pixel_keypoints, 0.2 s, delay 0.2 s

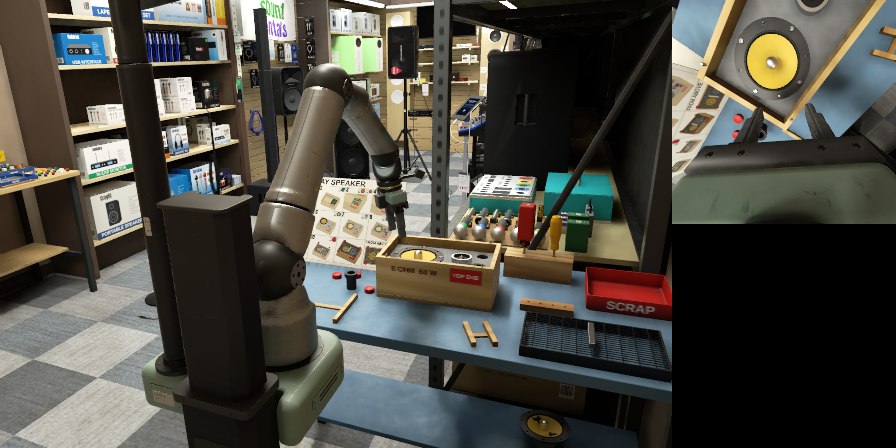R 171 16 1424, 19 92 34, 28 28 -92, 60. Base. Camera 655, -4 -95 -31

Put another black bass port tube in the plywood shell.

R518451524523503523532514525 B500500500
